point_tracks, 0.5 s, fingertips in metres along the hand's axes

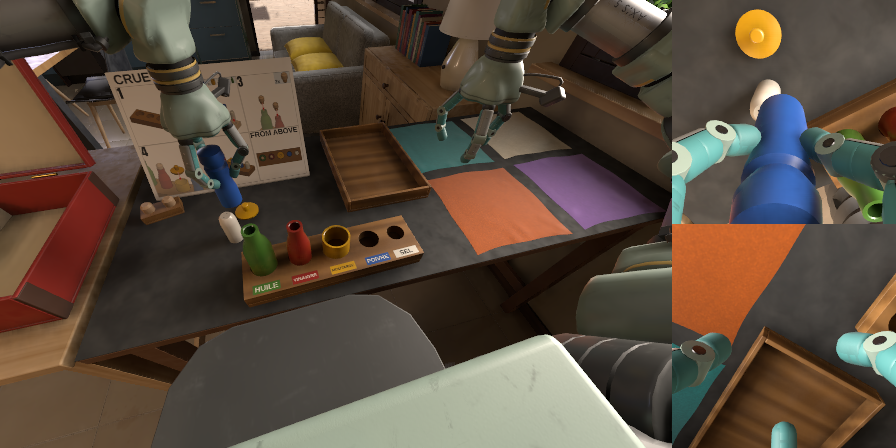R 258 -163 492, 0 64 77, -96 22 -18, 74, tips 0 -45 146, 39 22 147, -39 23 146. L -211 -94 450, 0 64 77, 96 -21 18, 29, tips 0 20 146, 21 -13 146, -21 -12 146. Base. Head -16 50. Camera 475, 0 -64 -77
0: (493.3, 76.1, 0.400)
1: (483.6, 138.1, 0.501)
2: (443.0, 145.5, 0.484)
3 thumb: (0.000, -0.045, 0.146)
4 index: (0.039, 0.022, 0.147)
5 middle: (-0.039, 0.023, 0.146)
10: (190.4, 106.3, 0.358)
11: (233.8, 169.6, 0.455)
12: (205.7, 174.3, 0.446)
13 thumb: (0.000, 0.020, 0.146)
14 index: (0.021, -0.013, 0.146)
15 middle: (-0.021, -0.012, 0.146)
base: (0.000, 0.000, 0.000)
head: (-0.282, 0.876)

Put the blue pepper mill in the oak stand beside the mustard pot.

0: (493.3, 76.0, 0.400)
1: (483.5, 138.1, 0.501)
2: (443.0, 145.4, 0.484)
3 thumb: (0.000, -0.044, 0.146)
5 middle: (-0.039, 0.023, 0.147)
10: (279.4, 99.1, 0.370)
11: (299.6, 162.8, 0.465)
12: (281.4, 166.0, 0.459)
13 thumb: (0.000, 0.007, 0.140)
14 index: (0.005, -0.004, 0.138)
15 middle: (-0.003, -0.003, 0.138)
base: (0.000, 0.000, -0.001)
